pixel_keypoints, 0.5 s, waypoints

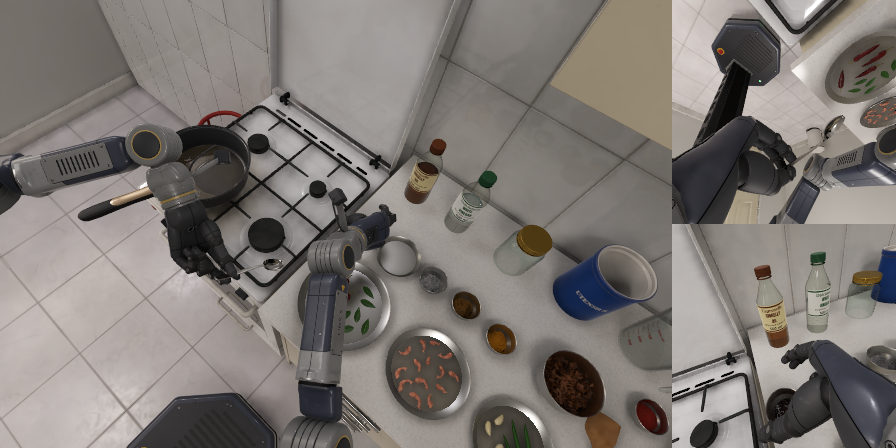R 61 -23 857, -20 -26 95, 98 -14 17, 87, tips 14 -4 125, 24 98 126, 7 98 125, -10 40 66, -21 39 60. L -178 82 614, 65 70 -30, 32 -61 -73, 0, tips 16 -39 124, 24 -54 126, 6 -51 126, -10 -43 56, -22 -42 51. Camera 815, 8 -49 -87

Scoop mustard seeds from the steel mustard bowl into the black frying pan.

R541504500502489499548479500t500501500i500500500m500500500r500500500l500500500 L356498501395568500394577501t499491497i499504498m500506497r500500500l501500500
